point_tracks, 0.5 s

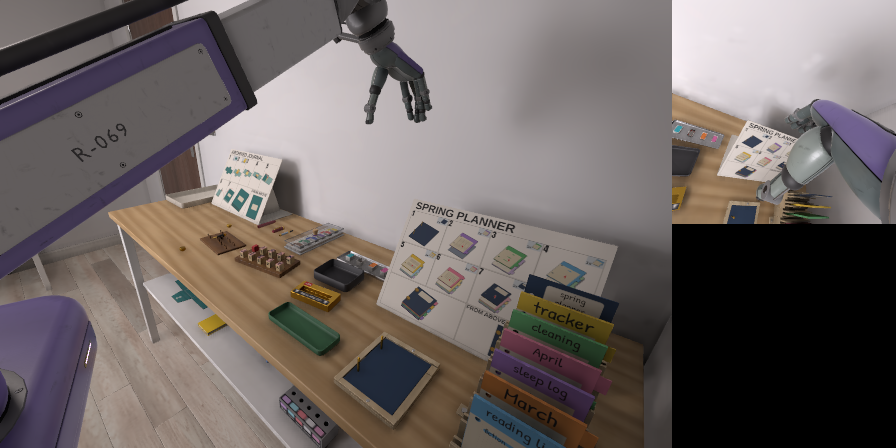R 117 -221 632, -1 92 38, 87 -18 46, 93, tips 15 -10 122, 21 103 119, 4 105 123, -13 105 119, -28 101 98. Base. Camera 517, 1 -92 -38
0: (396.8, 49.2, 0.586)
1: (369.4, 116.3, 0.606)
2: (412.7, 115.1, 0.658)
3: (0.015, -0.010, 0.122)
4: (0.021, 0.103, 0.119)
5: (0.004, 0.105, 0.123)
6: (-0.013, 0.105, 0.119)
7: (-0.028, 0.101, 0.098)
base: (0.000, 0.000, 0.000)

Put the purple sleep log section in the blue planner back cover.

0: (395.9, 48.2, 0.585)
1: (368.5, 115.4, 0.605)
2: (411.9, 114.3, 0.656)
base: (-0.038, 0.008, 0.000)
